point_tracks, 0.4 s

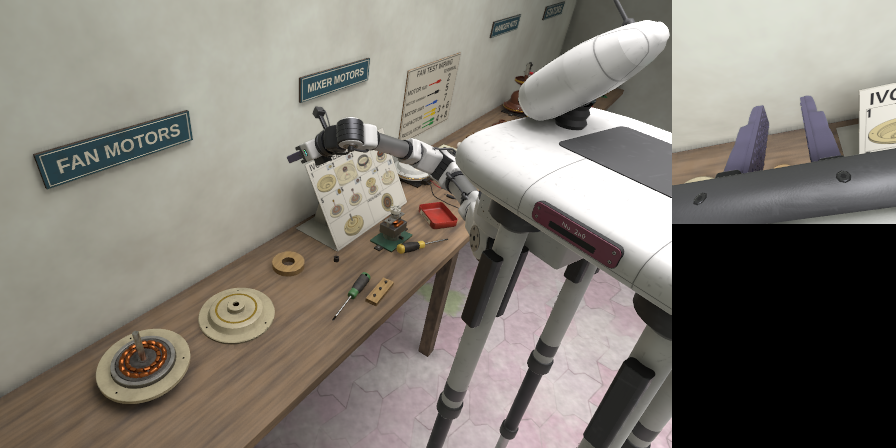R -111 -191 1268, -66 14 74, 64 -41 65, 30. Base. Camera 919, 5 -82 -57
0: (322.6, 143.8, 1.179)
1: (289.3, 158.2, 1.252)
2: (301.8, 152.7, 1.284)
base: (0.000, 0.000, 0.000)

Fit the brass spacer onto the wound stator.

0: (322.8, 143.8, 1.177)
1: (289.4, 158.1, 1.250)
2: (301.9, 152.6, 1.283)
base: (0.043, -0.025, -0.071)
